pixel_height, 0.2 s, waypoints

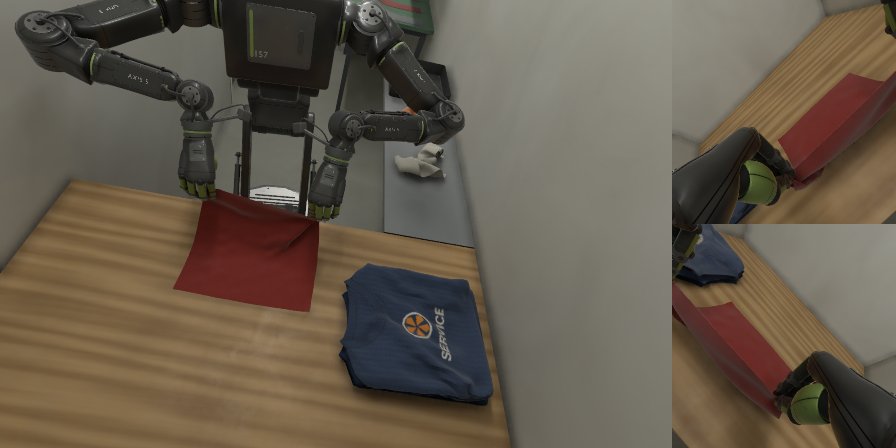R -192 678 570, 0 100 0, 15 0 -99, 0, tips 15 46 123, 22 53 127, 5 49 125, -13 47 122, -28 49 109. L 66 679 547, 1 100 0, 26 0 96, 0, tips 13 -44 123, 21 -50 125, 2 -50 126, -13 -47 122, -28 -49 109. Base. Camera 827, 14 79 60, 99 -17 0

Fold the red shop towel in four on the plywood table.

R208194148501500501500t504531482i496475488m500491495r500500500l500500500 L314213147501500500500t507470484i498520490m502510494r500499500l500500500 B500500500
